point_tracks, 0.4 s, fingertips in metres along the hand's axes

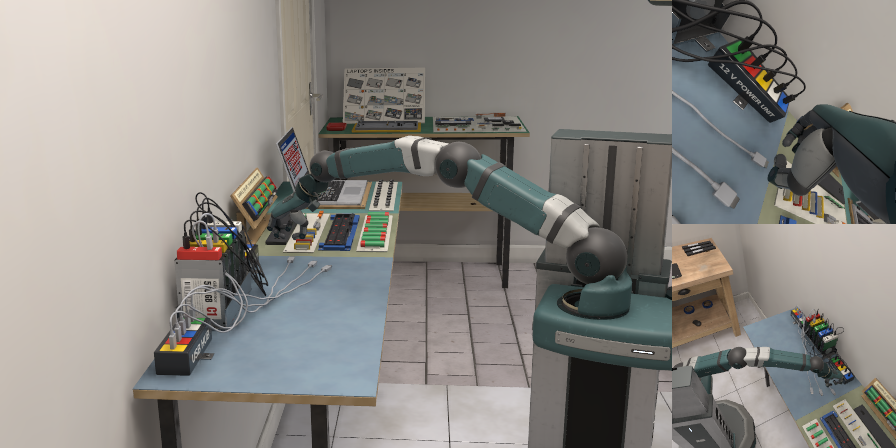R -118 40 2026, 10 86 50, -95 -6 30, 7, tips 17 31 107, 18 63 108, 6 43 74. Base. Camera 681, -2 -96 -29
0: (282.8, 197.5, 1.966)
1: (293.9, 239.0, 2.022)
2: (284.0, 238.2, 2.030)
3 thumb: (0.017, 0.031, 0.107)
4 index: (0.018, 0.063, 0.108)
5 middle: (0.006, 0.043, 0.074)
base: (0.000, 0.000, 0.000)

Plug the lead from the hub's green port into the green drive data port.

0: (282.1, 199.0, 1.969)
1: (293.4, 240.0, 2.026)
2: (283.5, 239.4, 2.034)
3 thumb: (0.017, 0.031, 0.106)
